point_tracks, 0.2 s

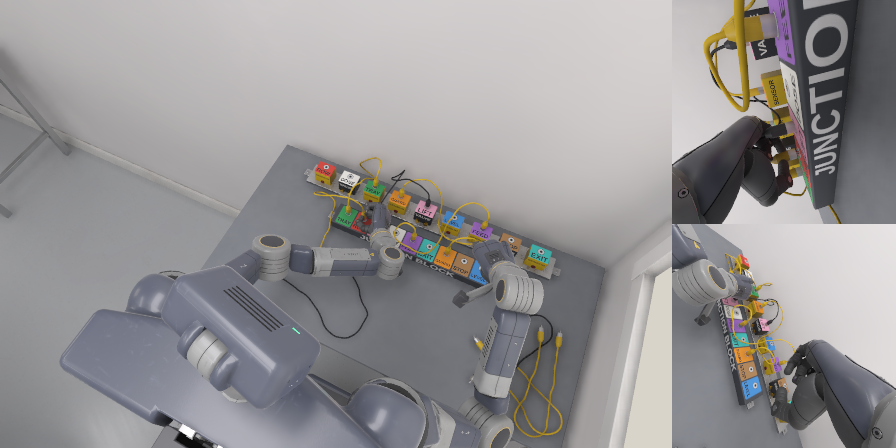R 350 103 1088, 26 34 91, -24 -89 40, 10, tips 17 29 106, 17 65 108, 6 43 75, -10 40 66, -22 39 60. L 74 -31 1365, -66 -27 70, -62 72 -31, 1, tips 15 -35 106, 18 -58 108, 7 -45 63, -10 -43 56, -22 -42 50. Base. Camera 1236, -3 -49 -87
0: (485.3, 252.4, 0.979)
1: (485.8, 272.5, 1.082)
2: (481.2, 260.7, 1.093)
3: (0.017, 0.029, 0.106)
4: (0.017, 0.065, 0.108)
5: (0.006, 0.043, 0.075)
6: (-0.010, 0.040, 0.066)
7: (-0.022, 0.039, 0.060)
10: (390.5, 223.8, 1.281)
11: (358.0, 215.2, 1.362)
12: (362.3, 210.0, 1.368)
13: (0.015, -0.035, 0.106)
14: (0.018, -0.058, 0.108)
15: (0.007, -0.045, 0.063)
16: (-0.010, -0.043, 0.056)
17: (-0.022, -0.042, 0.050)
base: (0.000, 0.000, 0.000)

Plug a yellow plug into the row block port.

0: (485.3, 252.1, 0.979)
1: (485.9, 272.3, 1.082)
2: (481.2, 260.6, 1.094)
3: (0.017, 0.029, 0.107)
6: (-0.010, 0.041, 0.066)
7: (-0.021, 0.039, 0.060)
10: (389.1, 227.1, 1.294)
11: (356.9, 218.3, 1.374)
12: (360.9, 213.5, 1.380)
13: (0.021, -0.058, 0.090)
14: (0.024, -0.034, 0.091)
